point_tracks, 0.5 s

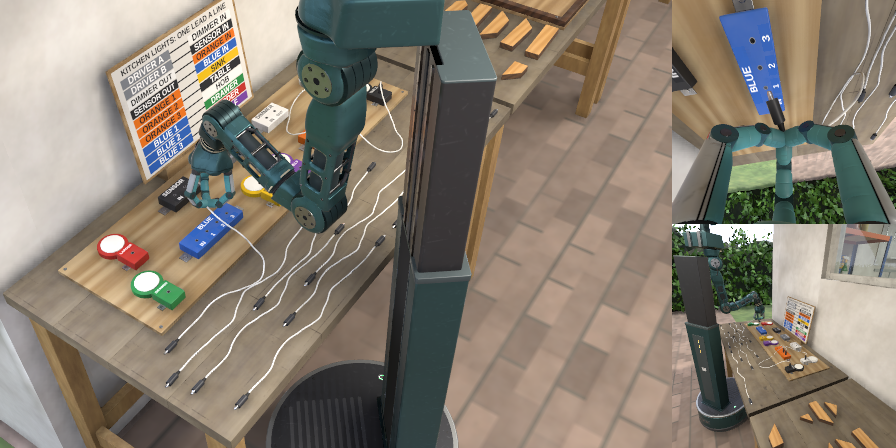R -287 -40 1736, -15 88 45, 33 47 -82, 0, tips 0 -6 136, 6 3 137, -7 4 137. Base. Camera 1346, 1 -70 -71
0: (210.3, 155.4, 1.682)
1: (205.2, 203.0, 1.744)
2: (206.9, 207.0, 1.727)
3: (0.000, -0.006, 0.136)
4: (0.006, 0.003, 0.137)
5: (-0.007, 0.004, 0.137)
base: (0.000, 0.000, 0.000)

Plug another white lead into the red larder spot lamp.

0: (148.2, 175.1, 1.652)
1: (140.6, 225.4, 1.705)
2: (147.3, 232.6, 1.664)
3: (0.000, 0.018, 0.112)
4: (-0.024, -0.013, 0.098)
5: (0.023, -0.013, 0.099)
